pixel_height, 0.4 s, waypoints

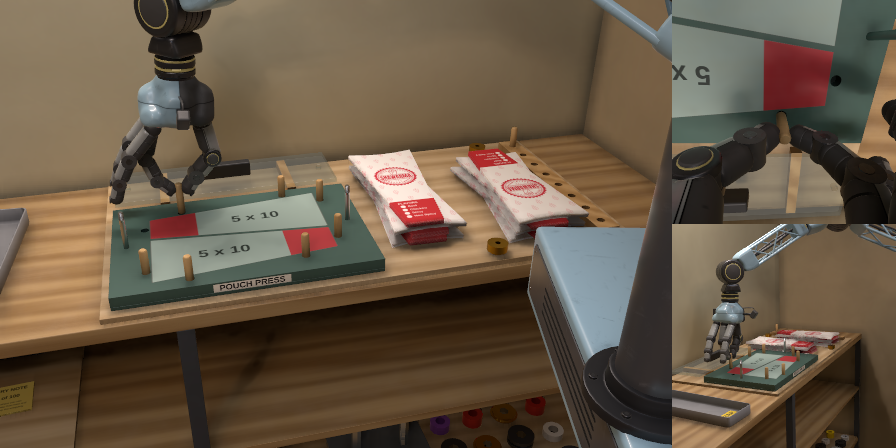R -258 495 1029, -8 100 -3, -96 -9 -25, 5, tips 0 -15 175, 30 95 176, 0 13 177, -30 96 176. Camera 582, -1 49 87, 100 1 0

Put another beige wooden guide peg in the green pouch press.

R179188075500500500495t500522490i500500500m500469484r500500500
